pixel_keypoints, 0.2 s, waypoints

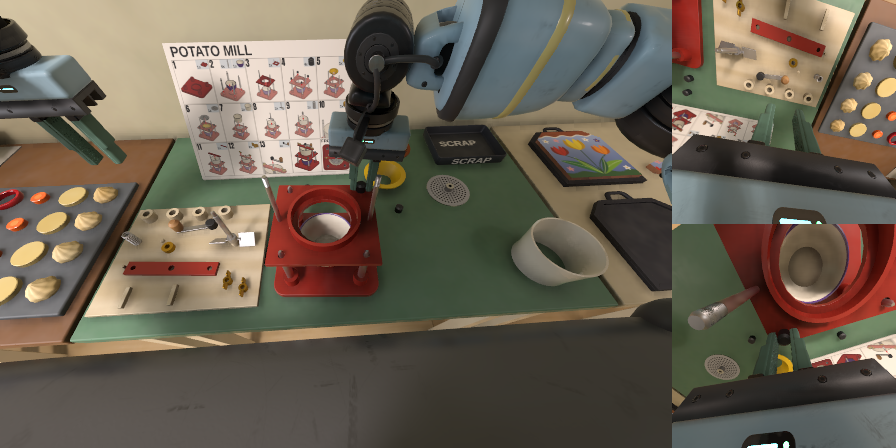R 47 -76 413, 0 55 83, -99 -9 6, 18. L -358 -107 344, 1 56 83, -100 6 -3, 26. Base. Head -4 56. Camera 452, 0 -55 -83

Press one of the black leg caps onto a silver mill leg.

R531353517530441514519440512 E500499
